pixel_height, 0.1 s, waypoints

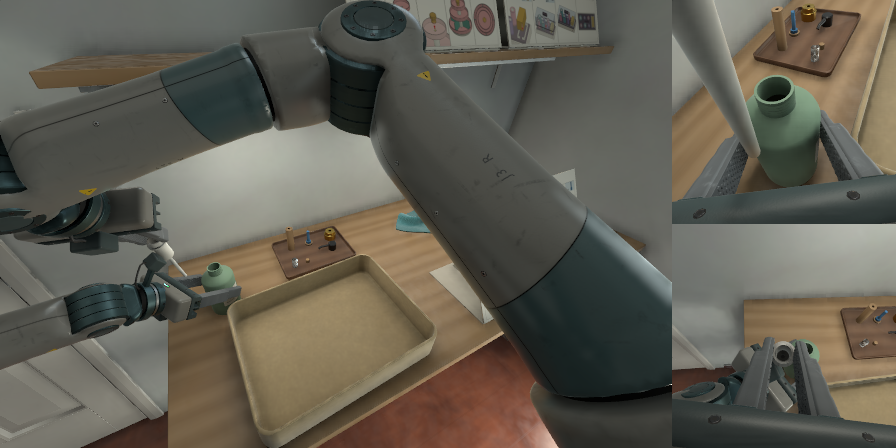R -318 292 365, -17 74 65, 97 0 25, 23. L -277 521 455, 42 57 70, 86 0 -51, 71. Head -14 36. Camera 586, 0 59 81, 100 0 0

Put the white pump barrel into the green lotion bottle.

R151235293499501500496 L218287070500500500489 E501500
